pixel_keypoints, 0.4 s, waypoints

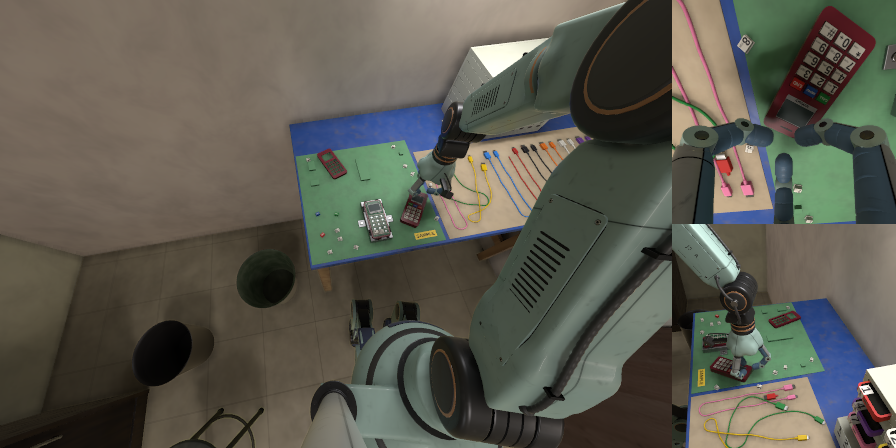R 265 -106 690, -1 41 91, -90 -40 17, 24, tips 0 -20 132, 18 10 133, -18 10 133. Base. Camera 619, 0 -41 -91

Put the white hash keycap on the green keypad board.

R611400546602439543585435537t500499501i500500500m500500500 B500500500
